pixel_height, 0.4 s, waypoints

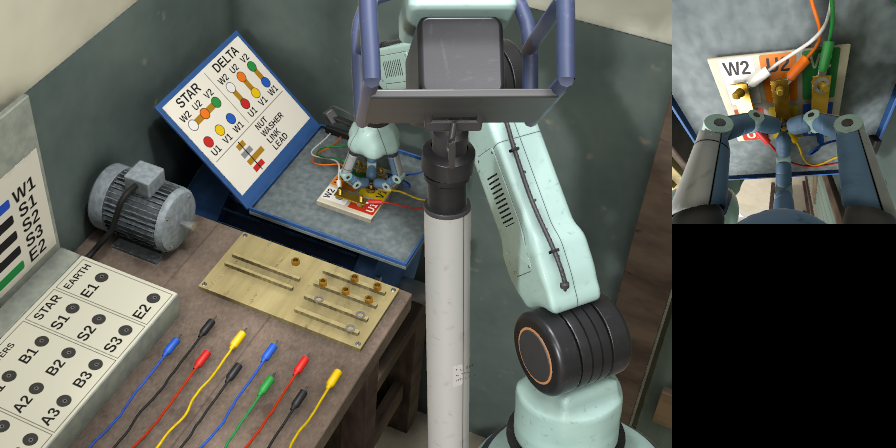R 83 1315 1547, -2 100 1, 88 1 47, 10, tips 0 -13 132, 11 6 133, -12 7 132. Base. Camera 1344, 1 67 74, 100 -2 0

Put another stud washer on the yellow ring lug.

R370182029500500500511t500493500i506503500m496503500
